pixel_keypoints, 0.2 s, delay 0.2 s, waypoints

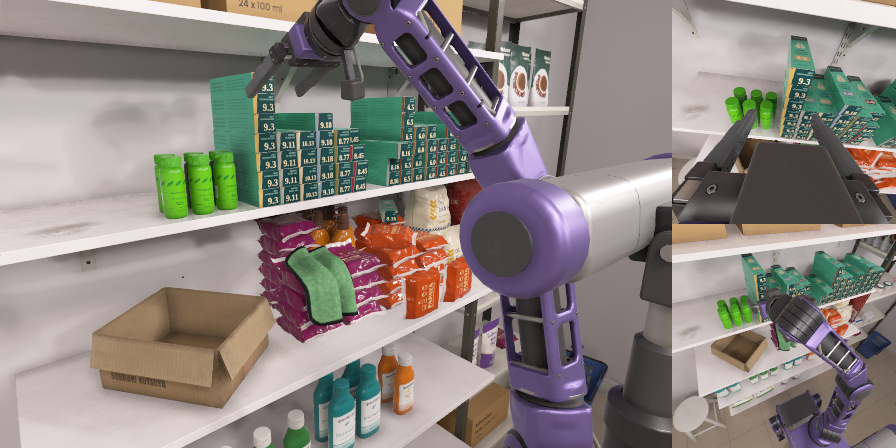R -92 -214 649, -56 22 80, 77 -21 60, 80. Camera 1575, -1 -96 -26

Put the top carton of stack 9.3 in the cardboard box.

R490214485417273483472277487
